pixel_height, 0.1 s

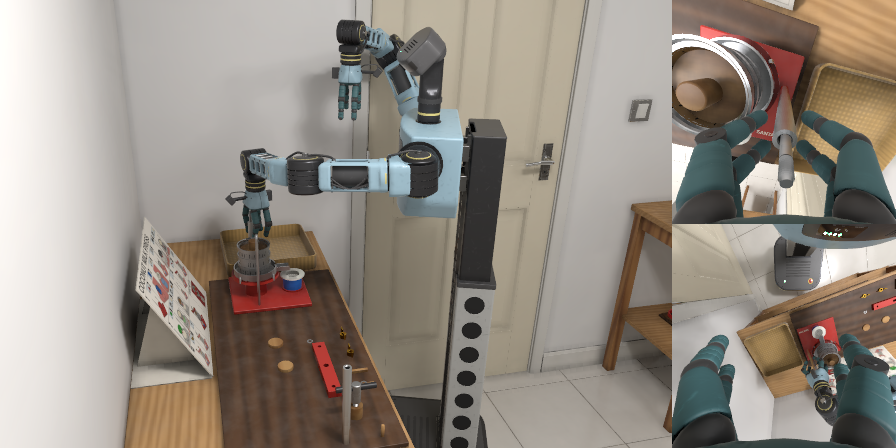R 45 441 1839, 0 100 0, -13 0 -99, 112, tips 19 -66 131, 19 66 131, -19 66 131, -19 -66 131. L -229 787 1740, 0 100 0, -47 0 88, 34, tips 19 26 131, 19 -25 131, -19 -23 131, -19 22 131. Base. Camera 967, 0 40 92, 100 -1 0

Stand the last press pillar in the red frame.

R349109526 L256229183500500500498t500499500i500501500m500499500r500502500 B500500500
